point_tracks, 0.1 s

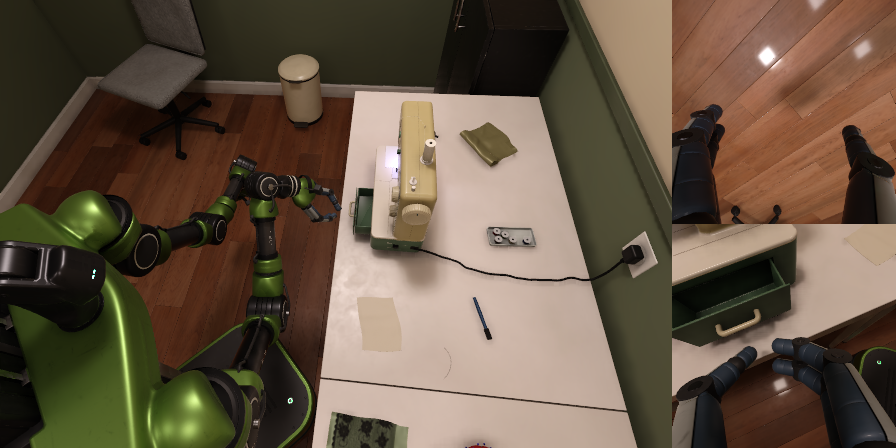R -13 -20 1066, 66 60 44, -42 79 -44, 17, tips 0 -39 146, 12 -3 138, -12 -6 136. L -401 -68 1580, 4 53 85, -78 55 -30, 126, tips 0 75 145, 12 -74 147, -12 -74 147. Camera 1690, -4 -53 -85
0: (302.0, 190.0, 1.012)
1: (333.2, 211.2, 1.074)
2: (327.8, 221.0, 1.057)
3: (0.000, -0.039, 0.146)
4: (0.012, -0.003, 0.138)
5: (-0.012, -0.006, 0.136)
10: (236.1, 190.9, 1.478)
11: (229.2, 216.5, 1.557)
12: (257.7, 198.6, 1.602)
13: (0.000, 0.075, 0.145)
14: (0.012, -0.074, 0.147)
15: (-0.012, -0.074, 0.147)

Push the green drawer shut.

0: (307.3, 189.9, 1.010)
1: (338.2, 211.2, 1.071)
2: (332.9, 221.0, 1.055)
4: (0.012, -0.004, 0.138)
10: (236.0, 190.8, 1.478)
11: (229.2, 216.5, 1.557)
12: (257.7, 198.6, 1.602)
